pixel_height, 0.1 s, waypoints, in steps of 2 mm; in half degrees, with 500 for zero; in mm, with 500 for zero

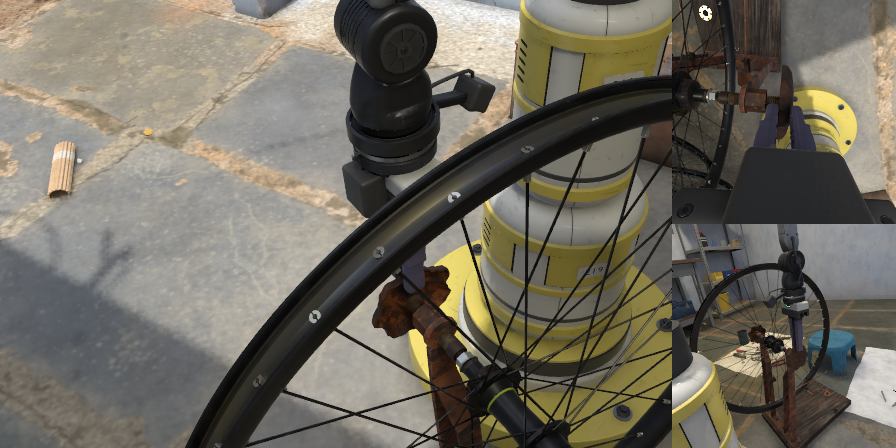R 26 460 443, 5 100 2, -49 0 87, 12. Camera 928, -6 67 74, 100 8 0

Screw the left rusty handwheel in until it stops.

R396275233504500494497
